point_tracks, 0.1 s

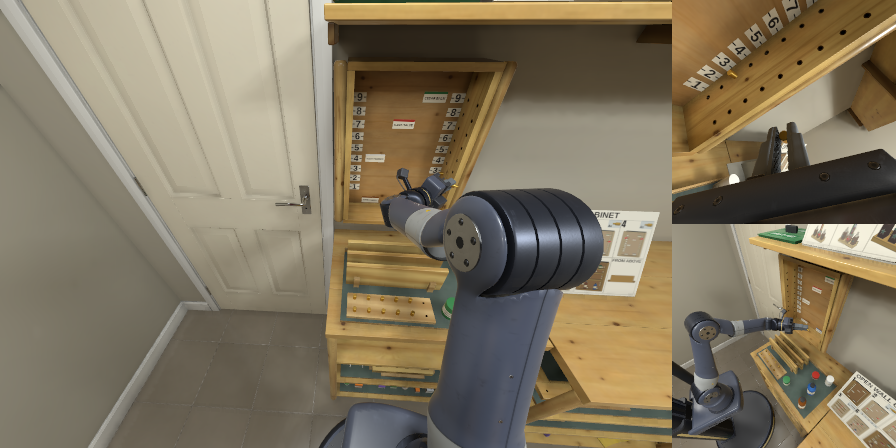R 329 -115 654, 81 -38 46, 18 -58 -80, 10. Base. Camera 1563, 0 -76 -65
0: (421.7, 196.9, 0.599)
1: (444.7, 187.4, 0.666)
2: (450.7, 179.9, 0.642)
base: (0.000, 0.000, 0.000)

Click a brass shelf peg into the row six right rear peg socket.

0: (424.3, 181.8, 0.614)
1: (446.6, 168.8, 0.675)
2: (449.7, 163.1, 0.659)
